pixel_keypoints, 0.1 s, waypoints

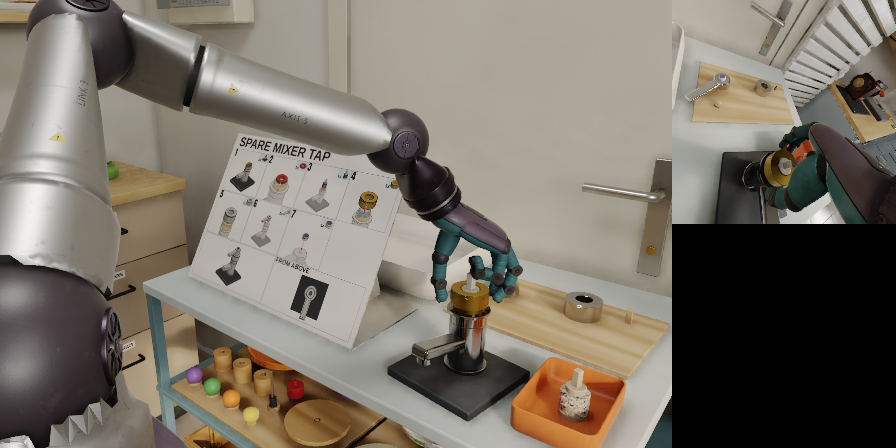R 179 90 766, -1 95 32, 99 -3 13, 59, tips 15 10 124, 24 84 126, 6 84 126, -10 40 64, -22 39 58. Base. Camera 462, -1 -95 -32

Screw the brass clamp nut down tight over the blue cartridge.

R637470498614609474647586521t500500500i500501500m500500500r500500501l500500500 B500500500
